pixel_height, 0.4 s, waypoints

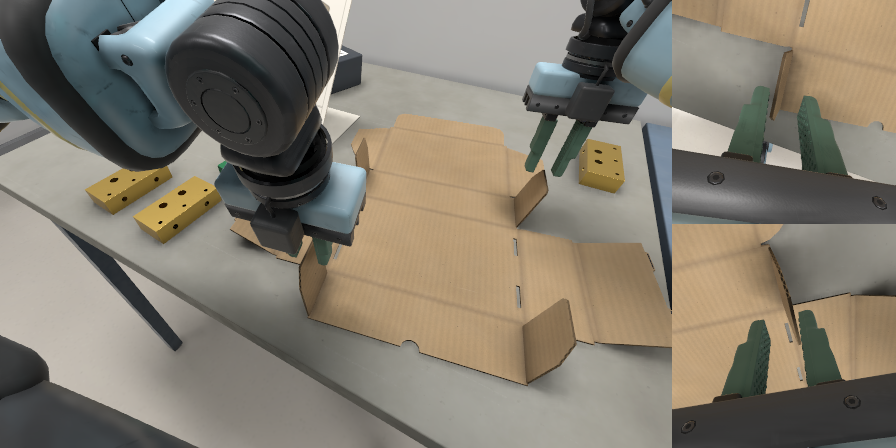R 292 273 370, -4 99 -14, 95 -1 -30, 24. L -29 275 220, 6 98 19, 95 0 -31, 24. Base. Head 19 47. Camera 372, 0 73 68, 100 0 0

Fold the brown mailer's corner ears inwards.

R537176077500501500490 L313258073500500500490 B500500500 E495500
